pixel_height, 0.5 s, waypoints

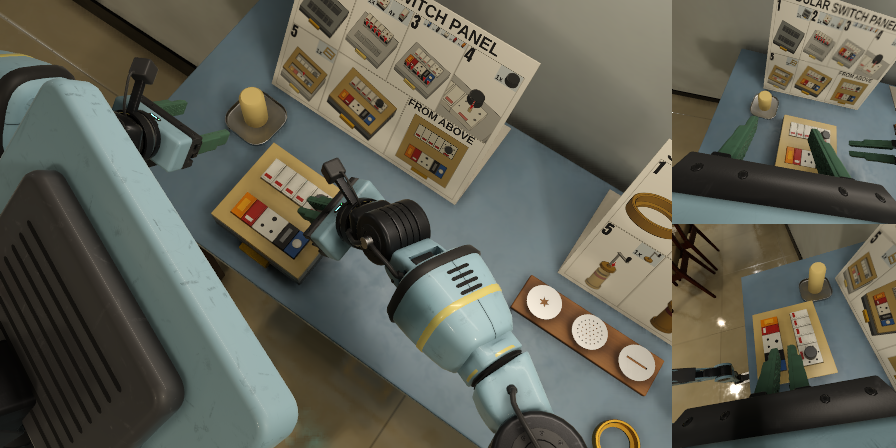R -44 916 354, -53 73 43, 62 -1 78, 12. L -200 816 447, 42 73 54, 80 -1 -60, 70. Base. Camera 1082, -1 94 34, 100 1 0

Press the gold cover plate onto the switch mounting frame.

R348233197497501500558 L198122266500500500500
